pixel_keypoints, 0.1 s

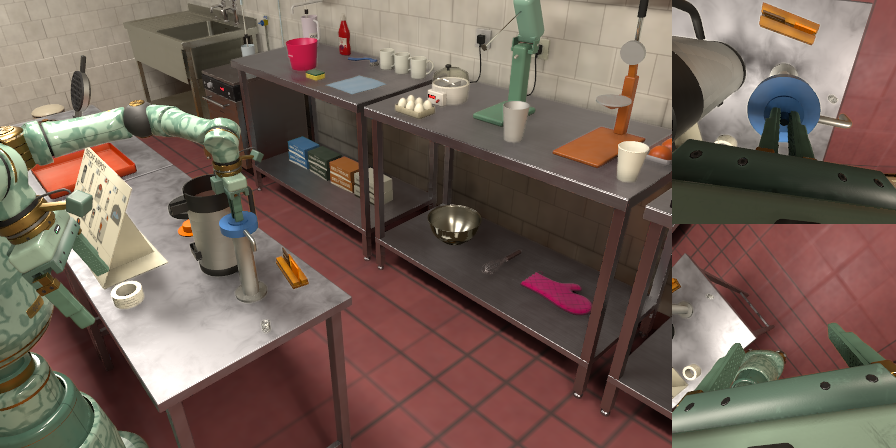R -352 97 785, 38 75 54, 19 51 -84, 110. L -249 -23 1372, 7 85 52, 49 43 -76, 12. Base. Camera 925, -6 -85 -52

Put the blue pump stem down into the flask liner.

R199507500 L390397483399465487397461481 B500500500
